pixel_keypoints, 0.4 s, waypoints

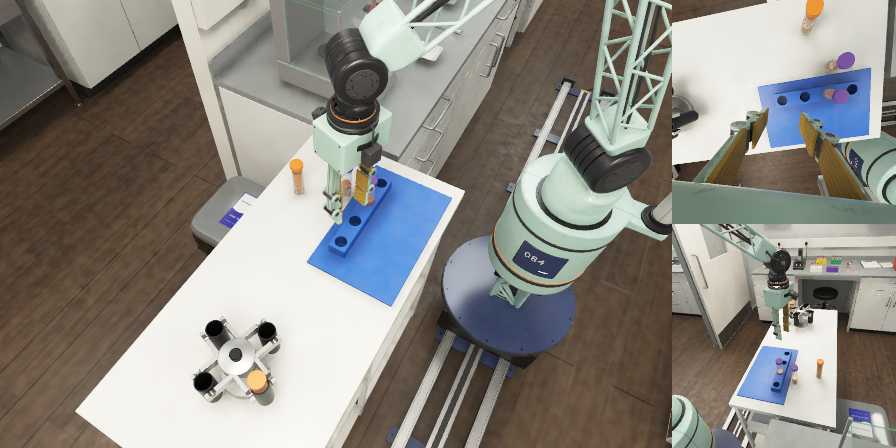R 27 -44 979, -1 58 82, 74 -55 39, 62. Base. Camera 982, 0 -56 -83

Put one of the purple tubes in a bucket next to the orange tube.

R537354585521426580546398576 B500500500
